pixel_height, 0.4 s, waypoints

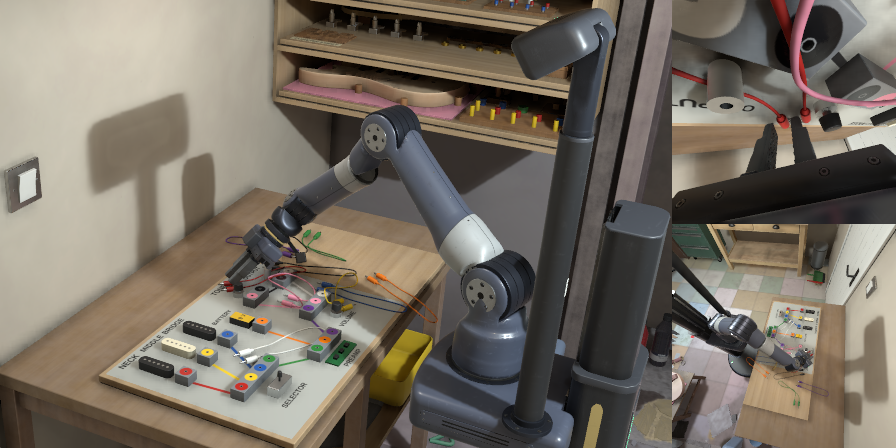R -182 995 1802, -66 71 -24, 34 0 -94, 20. Base. Camera 1035, 2 43 90, 100 -5 0

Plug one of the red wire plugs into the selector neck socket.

R232278034 B500500500
